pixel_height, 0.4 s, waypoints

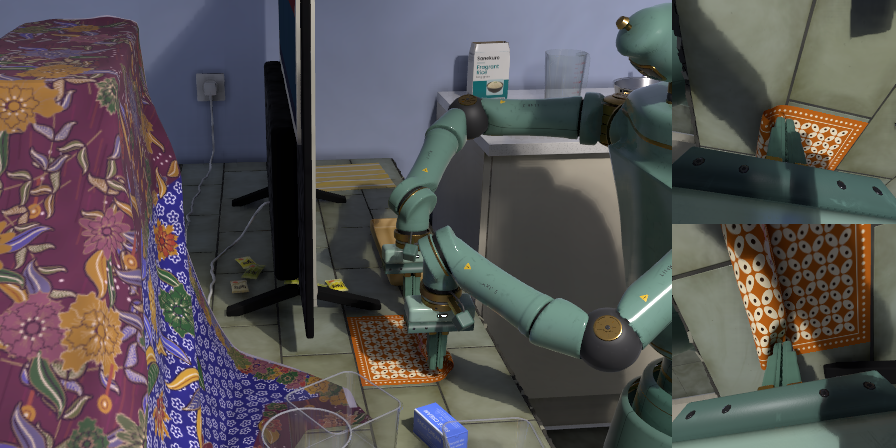R 146 745 1521, 1 99 -11, -99 0 -11, 1. L 169 744 1303, -2 100 10, -100 -1 -10, 1. Base. Camera 776, 0 35 94, 100 0 0

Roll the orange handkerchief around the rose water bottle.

R445304028500500501499 L472360027500500500499 B500500500
